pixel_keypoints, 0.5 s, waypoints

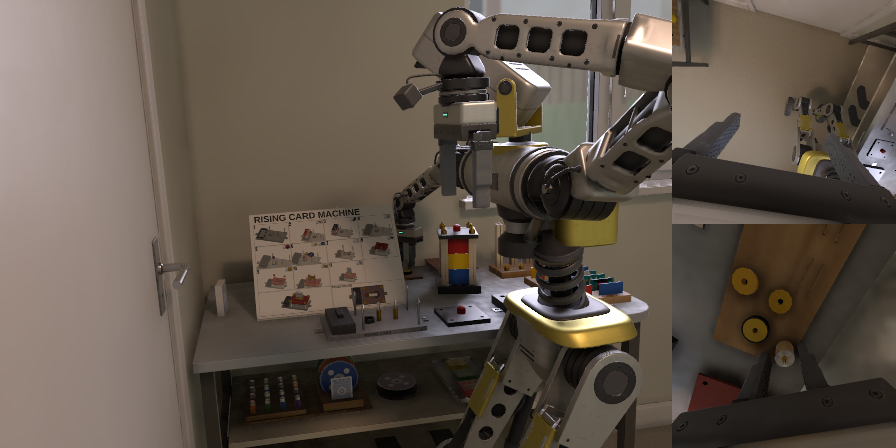R 237 128 1897, 6 98 19, -73 -9 68, 35. L 176 -43 775, 5 98 19, -15 -18 97, 110. Base. Camera 1293, -6 -98 -19

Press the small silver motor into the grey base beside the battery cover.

R568494498571548504566547492 B500500500
